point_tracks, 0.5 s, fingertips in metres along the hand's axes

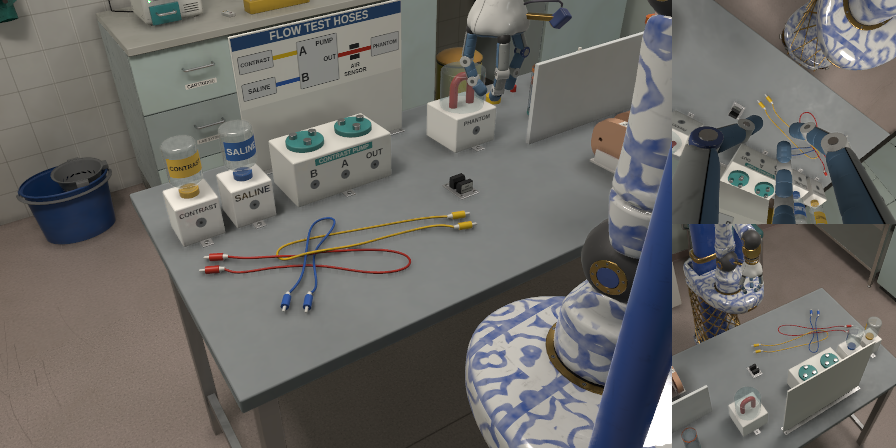R 249 -218 980, 6 82 57, -84 35 -41, 29, tips 0 -36 148, 13 8 149, -13 8 149. Base. Camera 720, -6 -82 -57
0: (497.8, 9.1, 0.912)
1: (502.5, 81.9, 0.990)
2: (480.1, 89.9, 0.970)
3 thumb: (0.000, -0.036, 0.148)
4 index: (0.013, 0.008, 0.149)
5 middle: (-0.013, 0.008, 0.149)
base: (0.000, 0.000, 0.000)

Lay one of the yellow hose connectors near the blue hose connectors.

0: (497.9, 9.1, 0.912)
1: (500.0, 82.8, 0.988)
2: (482.8, 88.9, 0.972)
3 thumb: (0.000, -0.034, 0.147)
4 index: (0.007, 0.004, 0.147)
5 middle: (-0.007, 0.004, 0.147)
base: (0.012, 0.007, -0.020)
